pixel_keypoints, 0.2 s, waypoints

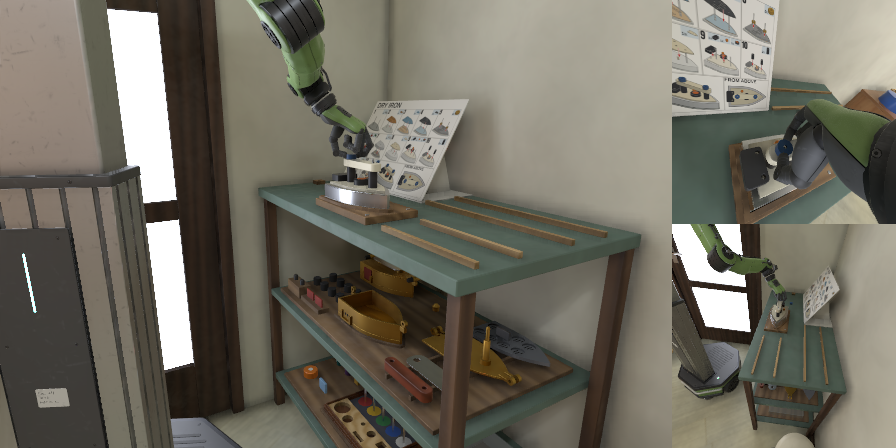R 39 -162 1104, 3 91 41, 98 6 -20, 9, tips 16 30 107, 19 64 108, 6 44 64, -10 42 57. Base. Camera 1050, -1 -97 -26

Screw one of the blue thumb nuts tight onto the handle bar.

R513331500511403500518404499t505524486i504476485m500501499r500501499 B500500500
